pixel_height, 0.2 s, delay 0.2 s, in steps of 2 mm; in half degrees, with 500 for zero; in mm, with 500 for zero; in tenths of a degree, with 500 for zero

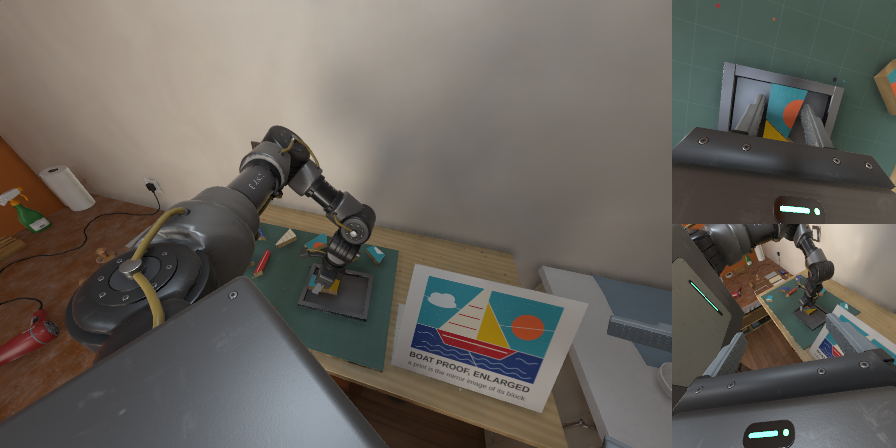R 240 233 61, -69 41 60, 66 0 75, 110. L -54 658 451, -36 93 10, 25 0 97, 50. Base. Camera 1631, 0 67 74, 100 0 0

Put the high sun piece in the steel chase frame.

R627383699 L317271503503506493500 B500500500
